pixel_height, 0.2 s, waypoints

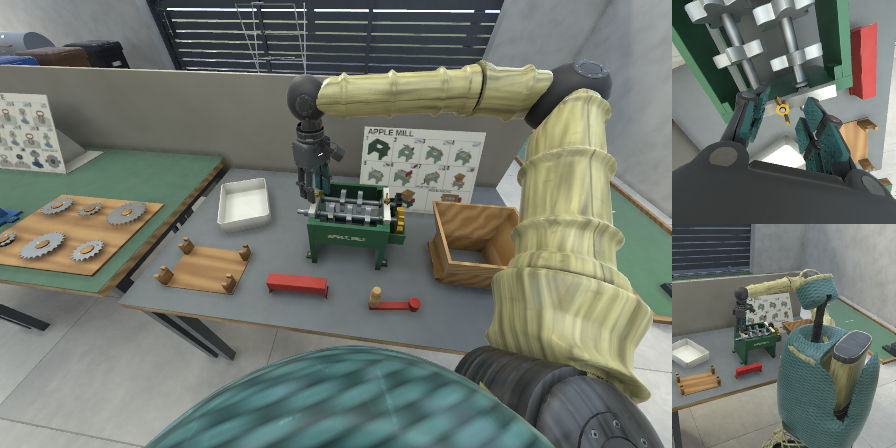R -58 383 505, 0 100 -1, -67 -1 -74, 46. Base. Head -19 46. Camera 601, 0 72 70, 100 0 0

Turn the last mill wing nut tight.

R314189218500467501460 B500500500
